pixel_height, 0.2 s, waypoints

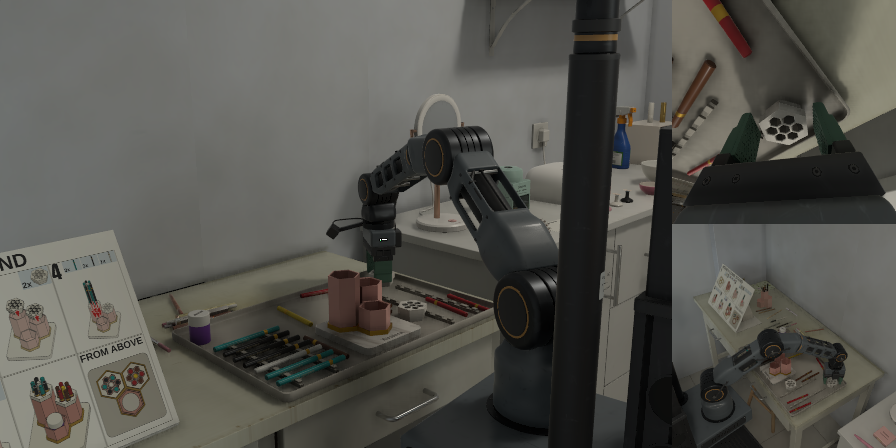R 84 504 1540, 0 100 0, -15 0 99, 66. Base. Camera 537, -1 25 97, 100 2 0

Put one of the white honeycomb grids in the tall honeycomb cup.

R378271034500501500492 B500500500
